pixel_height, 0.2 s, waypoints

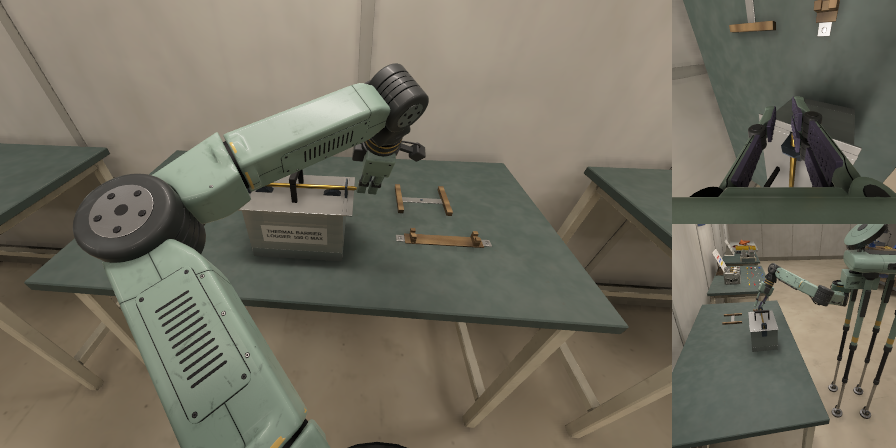R 72 339 549, -6 87 49, -7 49 -87, 20. Base. Camera 515, 0 64 76, 100 0 0

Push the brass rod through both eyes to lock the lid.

R370181178
